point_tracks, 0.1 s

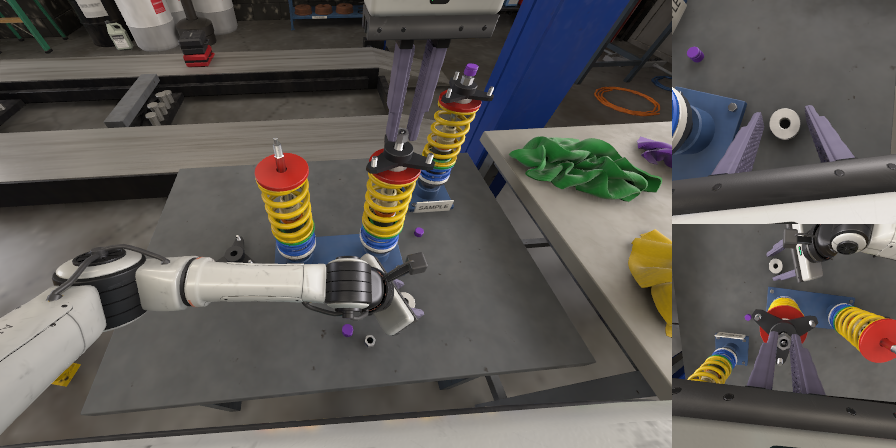R 95 -135 384, 0 61 79, -100 5 -4, 18. L 149 159 568, 51 30 80, 44 71 -55, 60. Base. Head -3 52. Camera 1284, 0 -61 -79
0: (423.3, 28.9, 0.289)
1: (414.6, 128.0, 0.385)
2: (388.1, 128.9, 0.383)
10: (384.9, 293.1, 0.472)
11: (417.2, 315.6, 0.546)
12: (395.1, 282.8, 0.590)
base: (0.000, 0.000, 0.000)
head: (-0.061, 0.909)

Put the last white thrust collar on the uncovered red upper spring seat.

0: (421.2, 38.6, 0.296)
1: (410.1, 133.6, 0.392)
2: (390.2, 134.3, 0.391)
10: (384.9, 293.1, 0.471)
11: (417.2, 315.6, 0.545)
12: (395.1, 282.7, 0.589)
